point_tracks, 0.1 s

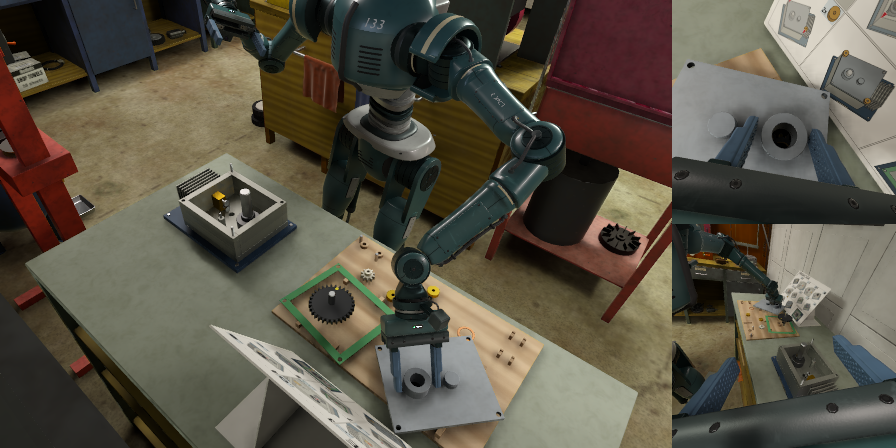R -236 -444 1122, 40 79 -45, -76 2 -65, 110. L 144 281 806, 7 100 6, -99 7 -12, 60. Base. Camera 800, 3 -73 -69
0: (225.8, 15.5, 1.176)
1: (262.7, 49.9, 1.164)
2: (215.6, 37.4, 1.079)
10: (412.1, 314.4, 0.799)
11: (394.2, 383.2, 0.801)
12: (437.4, 378.0, 0.811)
base: (0.000, 0.000, 0.000)

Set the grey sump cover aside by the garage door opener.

10: (412.1, 314.4, 0.799)
11: (399.9, 382.5, 0.803)
12: (431.8, 378.7, 0.810)
